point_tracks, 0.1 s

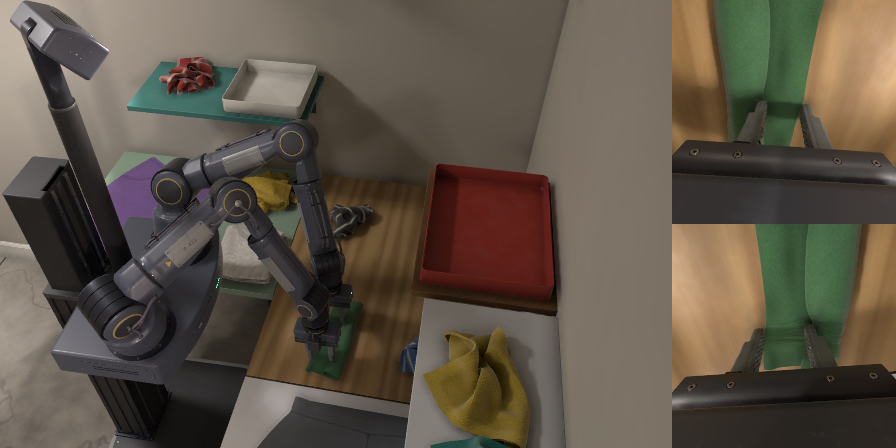R -39 342 1640, 8 72 69, 97 10 -21, 46. L -5 256 1727, 9 72 69, -97 -9 22, 39. Base. Camera 2154, -2 -71 -70
0: (315.6, 325.5, 1.557)
1: (307.9, 351.5, 1.647)
2: (332.3, 355.1, 1.633)
10: (329.0, 287.4, 1.644)
11: (322.8, 314.4, 1.733)
12: (343.3, 317.0, 1.720)
base: (0.000, 0.000, 0.000)

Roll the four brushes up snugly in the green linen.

0: (316.6, 326.2, 1.559)
1: (308.5, 352.2, 1.648)
2: (333.7, 355.9, 1.634)
10: (329.5, 287.9, 1.646)
11: (323.0, 314.7, 1.735)
12: (344.2, 317.4, 1.722)
